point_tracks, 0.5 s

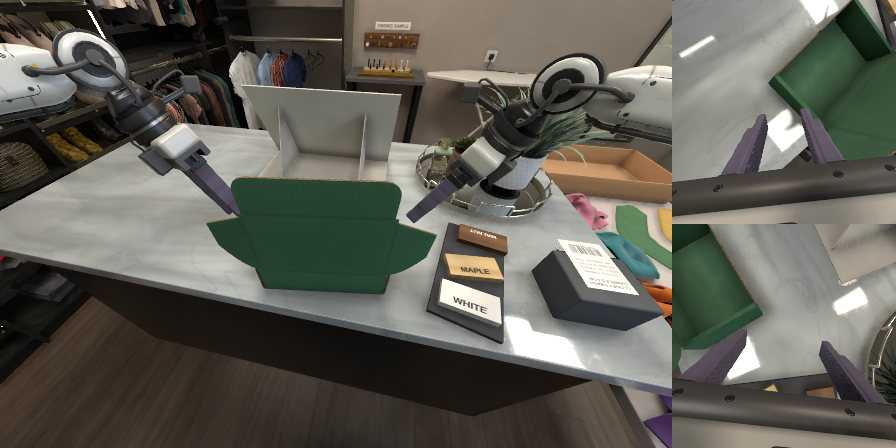R 194 -45 490, -34 49 80, 67 -47 57, 107. L -198 -29 455, 39 64 66, 72 23 -65, 49. Base. Head 0 45. Camera 433, 0 -71 -70
0: (473.1, 162.1, 0.393)
1: (412.3, 215.2, 0.453)
2: (438.7, 190.0, 0.526)
10: (184.2, 158.0, 0.376)
11: (242.5, 211.6, 0.432)
12: (227.1, 205.2, 0.477)
base: (0.000, 0.000, 0.000)
head: (0.001, 0.779)

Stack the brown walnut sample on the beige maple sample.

0: (497.5, 171.6, 0.401)
1: (429.6, 214.8, 0.485)
2: (483.6, 208.0, 0.517)
10: (140.3, 167.0, 0.372)
11: (208.8, 215.6, 0.402)
12: (216.0, 198.8, 0.464)
